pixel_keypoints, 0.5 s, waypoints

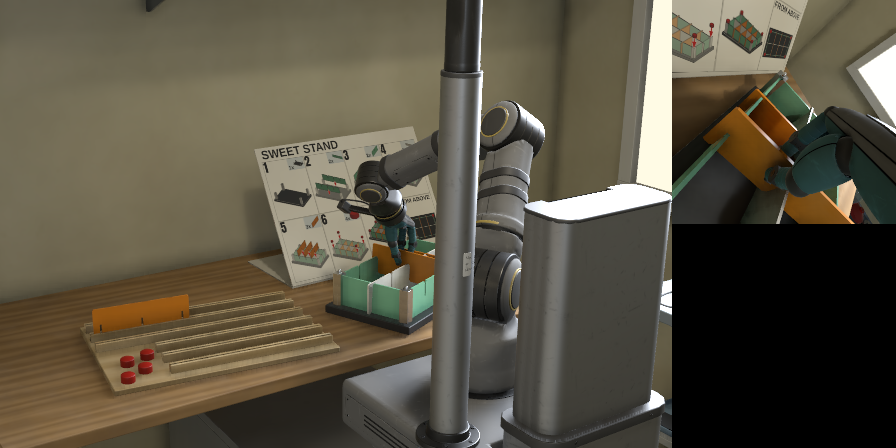R 128 69 1975, 3 95 32, 61 -27 75, 0, tips 12 32 104, 17 43 106, 3 44 105. Base. Camera 1597, 0 -95 -30

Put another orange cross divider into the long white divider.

R562479503t501509497i500493497m500497498 B500500500
